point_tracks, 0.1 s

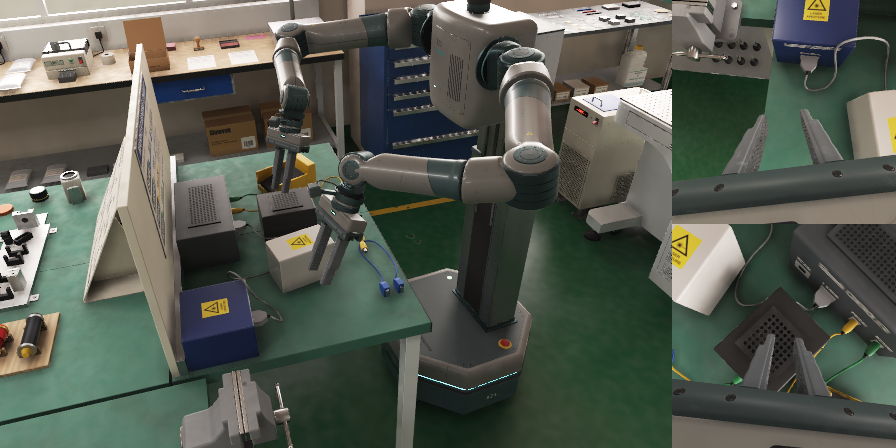R -164 -109 1592, -19 94 29, -79 -32 52, 28. L -36 109 1226, -33 87 36, -50 -48 72, 49. Base. Camera 968, -4 -82 -58
0: (285.9, 146.0, 1.557)
1: (285.5, 188.2, 1.579)
2: (273.4, 183.6, 1.605)
10: (336.4, 224.9, 1.183)
11: (311.9, 263.0, 1.251)
12: (326.4, 279.5, 1.201)
base: (0.000, 0.000, 0.000)

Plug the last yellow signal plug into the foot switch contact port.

0: (304.7, 148.5, 1.546)
1: (308.0, 191.0, 1.567)
2: (293.6, 188.0, 1.586)
10: (336.4, 225.1, 1.183)
11: (311.9, 263.1, 1.251)
12: (326.4, 279.7, 1.201)
